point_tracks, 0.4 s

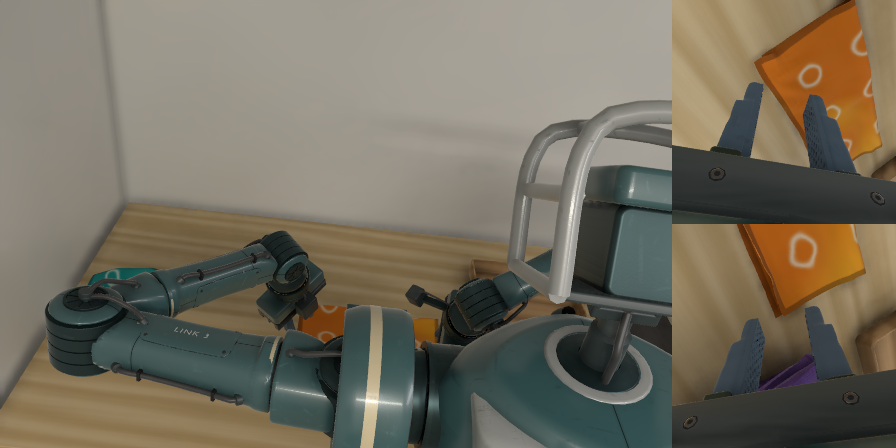R 179 209 1111, -14 45 88, 24 -85 47, 34. L -65 164 1117, 7 56 83, 68 -63 37, 34. Base. Camera 1675, 8 -82 -57
0: (460.9, 322.7, 1.005)
1: (436.3, 359.1, 1.098)
2: (441.5, 330.0, 1.123)
10: (288.7, 284.7, 1.018)
11: (308.3, 307.2, 1.127)
12: (286.7, 328.5, 1.107)
base: (0.000, 0.000, 0.000)

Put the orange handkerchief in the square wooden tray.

0: (462.4, 318.9, 1.008)
1: (435.2, 357.6, 1.097)
2: (441.9, 329.5, 1.125)
10: (292.0, 271.7, 1.026)
11: (312.1, 304.0, 1.128)
12: (283.5, 318.7, 1.111)
